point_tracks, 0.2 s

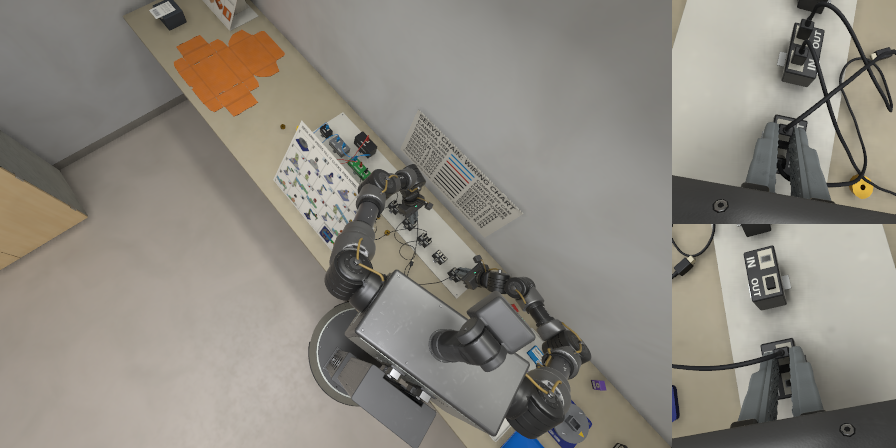R 528 202 1480, -35 -7 93, 77 -58 25, 12. L 345 -18 1542, 24 64 73, -78 58 -25, 12. Base. Camera 2284, 6 -32 -94
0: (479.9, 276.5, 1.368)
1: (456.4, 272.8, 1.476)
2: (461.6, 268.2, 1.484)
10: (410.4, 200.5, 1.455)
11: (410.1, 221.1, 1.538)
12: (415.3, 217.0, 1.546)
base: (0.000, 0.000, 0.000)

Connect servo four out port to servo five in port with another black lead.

0: (479.3, 276.5, 1.373)
1: (457.0, 272.1, 1.482)
2: (460.2, 269.2, 1.487)
10: (410.1, 201.1, 1.461)
11: (410.7, 220.8, 1.547)
12: (413.9, 218.3, 1.552)
